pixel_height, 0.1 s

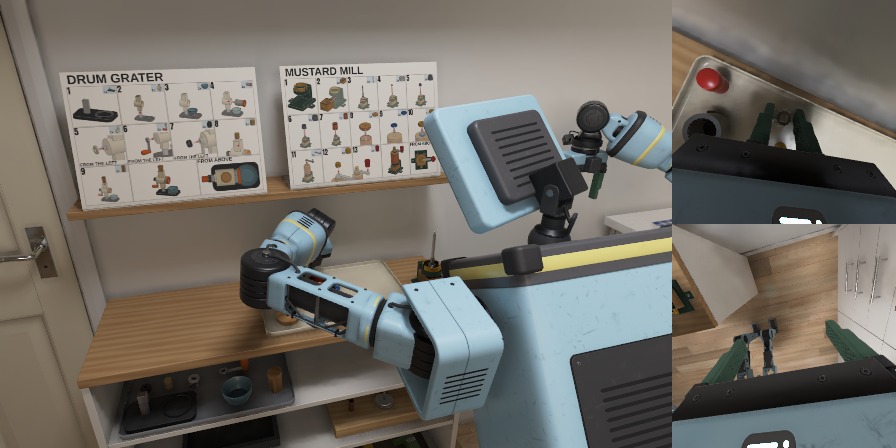R 627 399 1078, 0 100 0, 97 0 26, 110. L -97 632 1116, -23 86 45, 89 0 45, 28. Base. Camera 674, 0 40 92, 100 1 0

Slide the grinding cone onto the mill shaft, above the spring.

R574195275 L319264064501502501498 B500500500
